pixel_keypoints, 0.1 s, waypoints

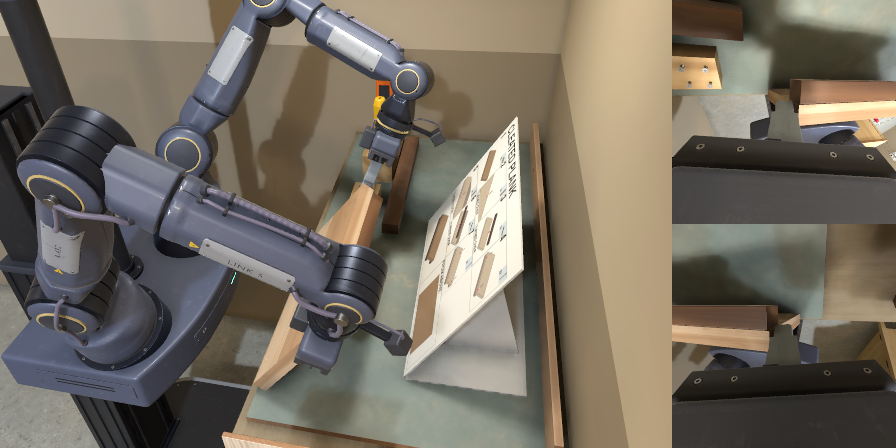R -33 177 827, -23 50 84, -31 78 -55, 0. L 58 -70 1133, -36 84 41, -12 39 -91, 0. Base. Camera 798, -6 -79 -61

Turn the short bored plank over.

R509653524502687524498710522 L559384508542472504543468504 B500500500
